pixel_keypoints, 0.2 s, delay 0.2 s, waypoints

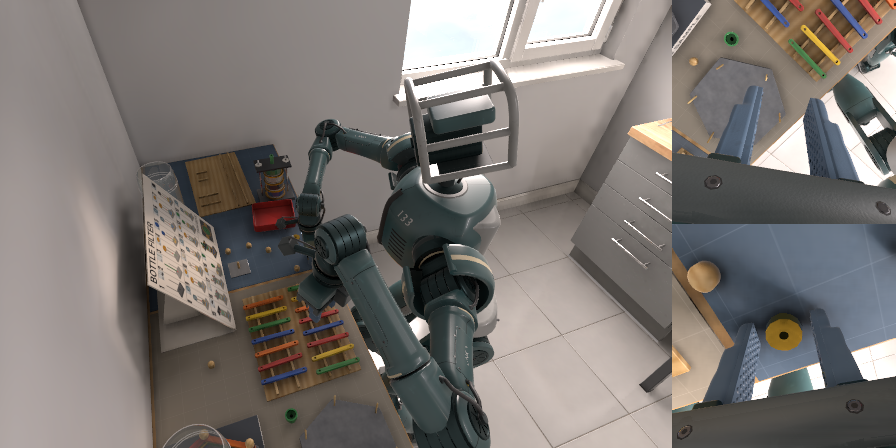R -78 98 1293, -1 72 69, -18 -68 71, 39. L -24 155 763, -15 64 76, 63 -53 57, 32. Base. Camera 979, 2 -72 -69

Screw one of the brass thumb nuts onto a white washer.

R473504500474549511474542489 L495570501495610500477637500 B500500499
